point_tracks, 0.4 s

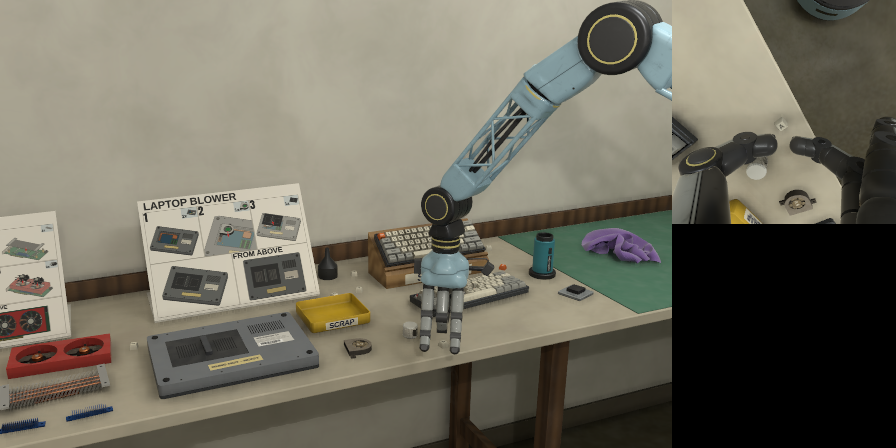R 233 223 1538, 1 96 27, -20 27 -94, 14, tips 0 -20 157, 30 119 162, 0 17 159, -30 120 161. Base. Camera 744, -2 -95 -31
0: (443.6, 273.6, 1.506)
1: (442.5, 322.4, 1.554)
2: (441.5, 328.7, 1.522)
3: (0.000, -0.020, 0.157)
4: (0.030, 0.119, 0.162)
5: (0.000, 0.017, 0.159)
6: (-0.030, 0.120, 0.161)
base: (0.000, 0.000, 0.000)

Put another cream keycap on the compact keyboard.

0: (444.6, 275.0, 1.505)
1: (444.9, 323.7, 1.554)
2: (438.6, 329.9, 1.523)
3: (0.000, -0.022, 0.158)
4: (0.030, 0.122, 0.159)
5: (0.000, 0.020, 0.161)
6: (-0.030, 0.126, 0.156)
